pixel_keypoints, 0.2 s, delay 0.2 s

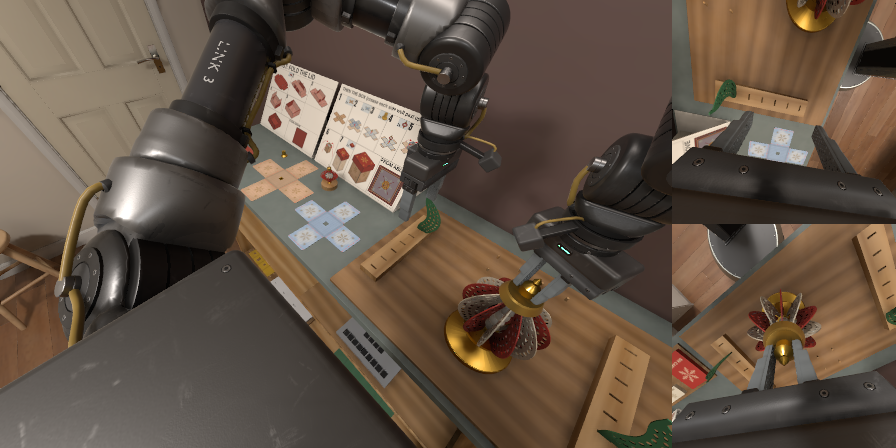R 306 99 402, 0 69 72, -34 -68 65, 24. L 169 -41 525, 0 69 72, -75 48 -46, 82. Base. Camera 594, 0 -69 -72

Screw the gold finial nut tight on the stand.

R747518502693604513694582488 L598390500 B500500500
